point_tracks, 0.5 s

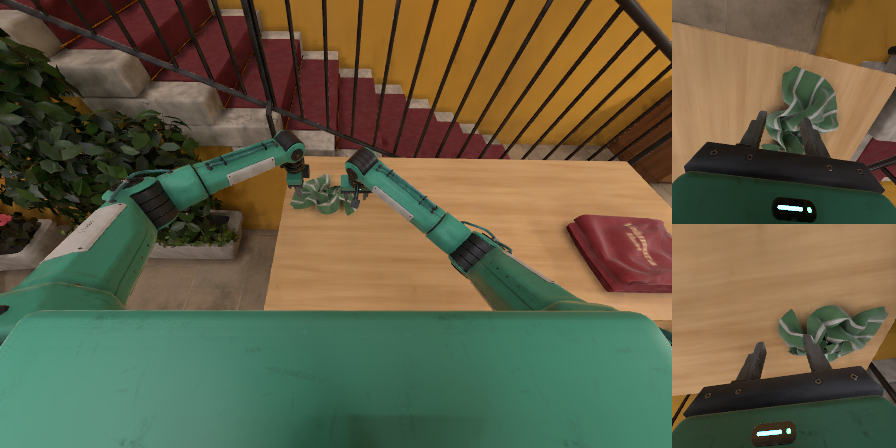R 71 -100 819, 0 31 95, -100 1 0, 55. L -133 -137 836, 1 42 91, 1 -91 42, 50. Base. Head 0 57. Camera 1607, 0 -54 -84
0: (357.5, 179.4, 0.705)
1: (364.7, 195.6, 0.819)
2: (344.3, 195.9, 0.819)
10: (293.7, 165.5, 0.727)
11: (300.0, 178.5, 0.851)
12: (298.7, 194.4, 0.822)
base: (0.000, 0.000, 0.000)
head: (0.002, 1.001)

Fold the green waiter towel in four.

0: (357.1, 182.0, 0.745)
1: (362.9, 196.9, 0.860)
2: (344.3, 198.5, 0.857)
10: (292.1, 168.8, 0.768)
11: (298.2, 182.3, 0.891)
12: (296.8, 197.0, 0.859)
head: (0.002, 0.999)
